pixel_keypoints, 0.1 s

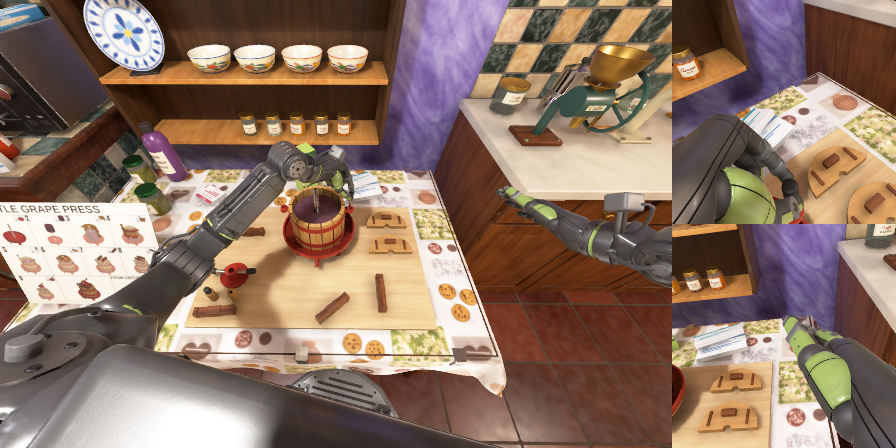R 331 11 490, -63 29 71, 32 -74 59, 28, tips 55 104 74, 26 141 100, 5 154 102, -18 145 97, -40 123 85. L 38 -84 653, 48 65 60, -30 76 -58, 3, tips 15 -34 124, 16 -60 125, 7 -45 63, -10 -43 56, -22 -41 51. Base. Camera 674, 0 -63 -78

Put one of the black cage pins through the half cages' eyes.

R734477500658520500656493500i500503496m500500500r500499501l500500500 L491404507512458510514453502t502486496i502514495m500500500r500500500l501500500 B500500500
